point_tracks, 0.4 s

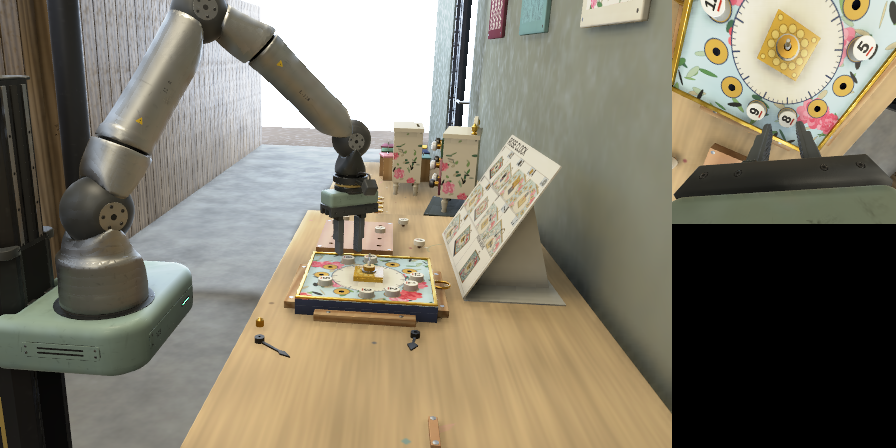R 26 47 1261, -2 96 27, -87 12 -47, 33. Base. Camera 453, 3 -96 -28
0: (349.0, 189.1, 1.228)
1: (358.4, 243.8, 1.273)
2: (336.2, 247.3, 1.248)
base: (0.000, 0.000, 0.000)

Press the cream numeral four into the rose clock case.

0: (345.7, 175.3, 1.316)
1: (354.6, 227.0, 1.362)
2: (333.8, 229.9, 1.336)
